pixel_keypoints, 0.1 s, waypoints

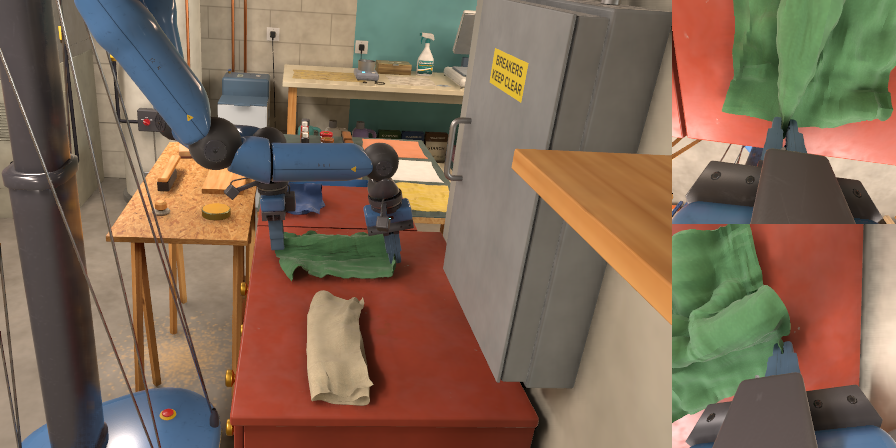R 126 68 1307, 18 86 48, 98 -18 -5, 2. L -129 41 1345, 4 91 40, 4 40 -91, 9. Base. Camera 1530, 6 -91 -40

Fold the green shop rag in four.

R549474500553547499561544500 L437454501442531504442526498 B500500500
